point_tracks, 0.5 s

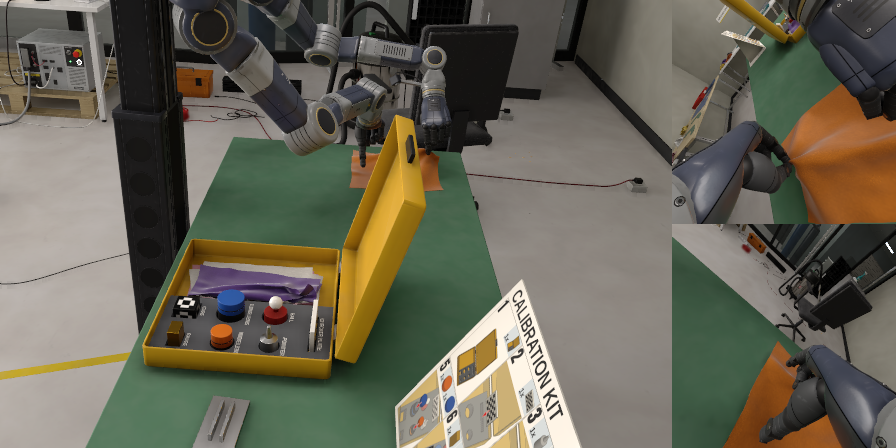R 75 -191 1790, 2 86 50, 6 -50 86, 66, tips 15 -8 124, 15 102 125, 6 44 74, -10 40 66, -21 39 59. L 251 -202 1770, 6 87 49, 5 -49 87, 0, tips 14 -45 122, 17 -54 124, 7 -45 63, -10 -43 56, -22 -42 51. Base. Camera 771, 6 -86 -50
0: (362.8, 111.4, 1.730)
1: (362.2, 159.6, 1.753)
2: (362.8, 146.7, 1.827)
3: (0.015, -0.008, 0.124)
4: (0.015, 0.102, 0.125)
5: (0.006, 0.044, 0.074)
6: (-0.010, 0.040, 0.066)
7: (-0.021, 0.039, 0.059)
10: (428.5, 105.9, 1.711)
11: (427.6, 147.0, 1.779)
12: (428.1, 149.9, 1.761)
13: (0.014, -0.045, 0.122)
14: (0.017, -0.054, 0.124)
15: (0.007, -0.045, 0.063)
16: (-0.010, -0.043, 0.056)
17: (-0.022, -0.042, 0.051)
base: (0.000, 0.000, 0.000)

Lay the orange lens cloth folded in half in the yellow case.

0: (363.7, 111.9, 1.732)
1: (363.1, 160.1, 1.755)
2: (363.7, 147.0, 1.830)
3: (0.015, -0.009, 0.125)
5: (0.006, 0.043, 0.074)
7: (-0.021, 0.039, 0.060)
10: (428.8, 105.2, 1.711)
11: (427.9, 146.3, 1.778)
12: (428.4, 149.2, 1.760)
13: (0.019, -0.070, 0.108)
14: (0.022, -0.026, 0.108)
17: (-0.022, -0.042, 0.052)
